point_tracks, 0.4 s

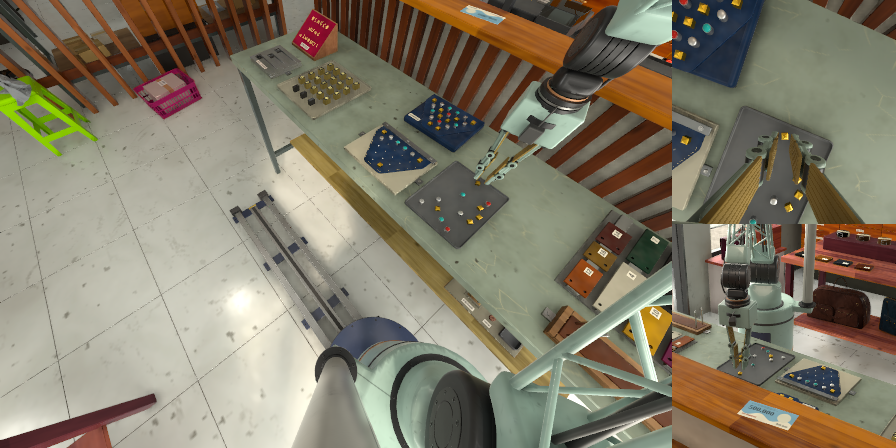R 457 -153 680, -1 44 90, 81 53 -25, 22. Camera 1457, 0 -45 -89
0: (514.6, 142.4, 0.573)
1: (479.0, 169.5, 0.685)
2: (492.5, 176.0, 0.675)

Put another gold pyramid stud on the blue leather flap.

0: (512.0, 144.6, 0.579)
1: (477.7, 171.4, 0.692)
2: (491.2, 177.7, 0.681)
